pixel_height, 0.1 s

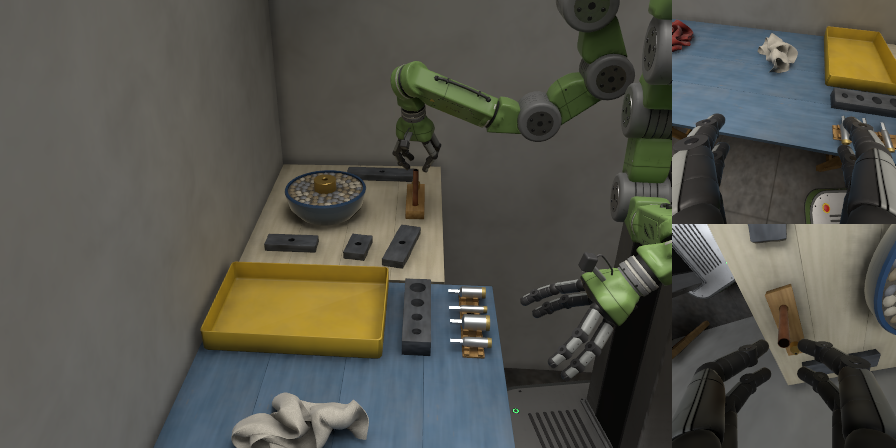R 184 710 1535, 12 95 27, -92 0 38, 31, tips 18 -24 147, 18 23 147, -18 23 147, -18 -24 147. L 311 685 806, -76 65 -2, -3 -1 100, 126, tips 18 74 147, 18 -74 147, -18 -74 147, -18 74 147. Base. Camera 856, -2 50 87, 100 4 0

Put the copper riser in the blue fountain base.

R417172113501500500495t500502500i500497499m500497499r500503499 L546333170 B500500500
